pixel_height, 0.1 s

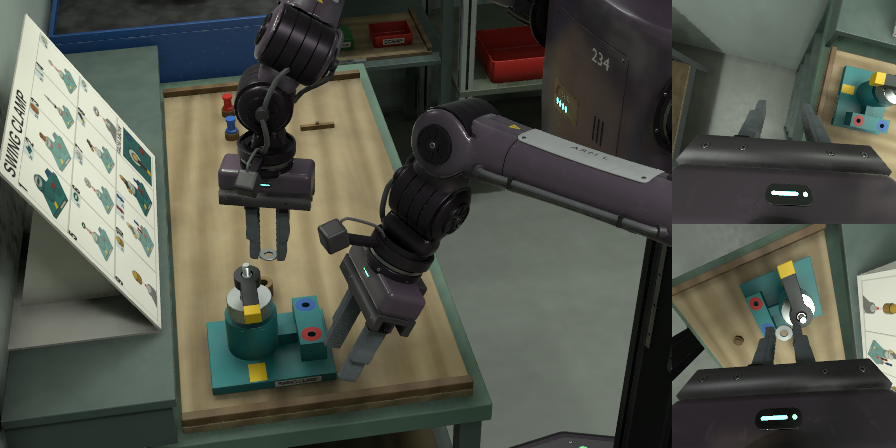R -111 830 1107, -5 100 -5, -99 -4 11, 22. L -18 822 901, -45 88 -13, -29 0 96, 46. Base. Camera 1010, -2 58 81, 100 3 0

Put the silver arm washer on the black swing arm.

R248248184505509494478 L342353188 B500500500
